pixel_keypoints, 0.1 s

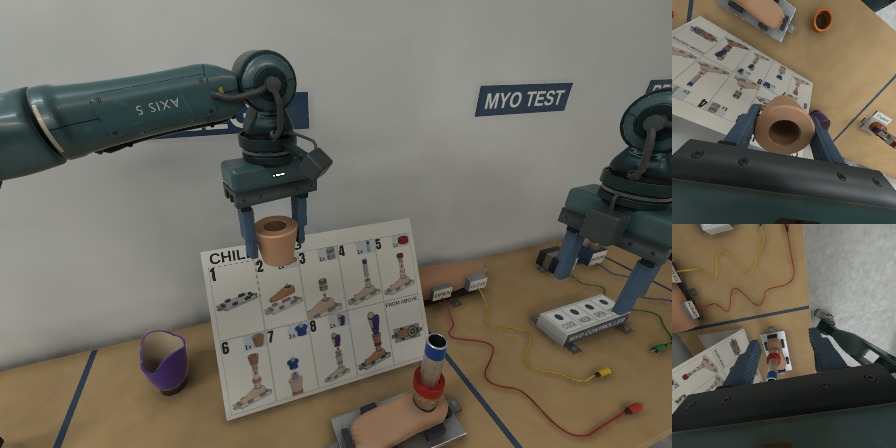R 334 81 410, 0 89 46, 37 42 -82, 64. L -86 24 449, -2 88 47, -82 26 -51, 62. Base. Camera 571, 0 -88 -47

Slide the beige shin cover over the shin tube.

R792464500 L483390465459530471506507468 B500500500
